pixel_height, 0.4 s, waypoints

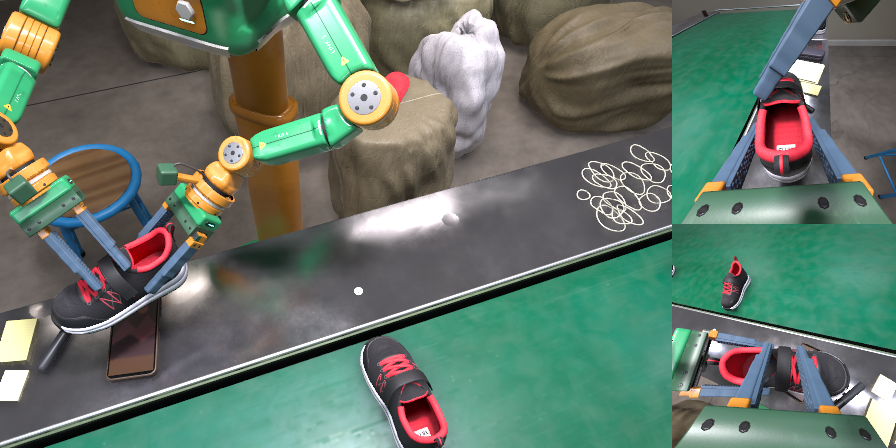R -316 645 416, 54 73 -42, -79 27 -55, 36. L -287 694 455, -67 57 -48, -57 1 82, 66. Camera 839, 0 79 61, 100 -1 0

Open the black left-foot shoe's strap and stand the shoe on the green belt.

R107271193500500500464 L143267145500500500490
